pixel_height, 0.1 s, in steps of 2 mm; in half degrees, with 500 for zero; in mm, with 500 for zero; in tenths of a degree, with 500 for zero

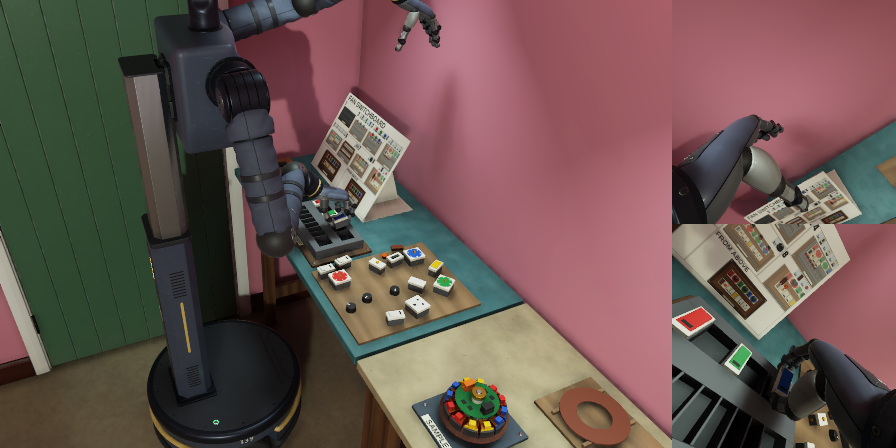R 41 980 1434, 24 96 -12, 88 -16 45, 36, tips 15 21 124, 24 73 125, 6 73 125, -11 42 56, -22 42 51. L 236 481 1551, 0 100 0, -91 0 -41, 96, tips 15 12 123, 21 -106 124, 4 -106 125, -13 -107 122, -28 -104 102. Base. Camera 1853, 2 57 82, 100 -3 0

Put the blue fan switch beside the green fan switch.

R338220433500500500485t503529491i499486497m500486495r500500500l500500500 L417044686 B500500500
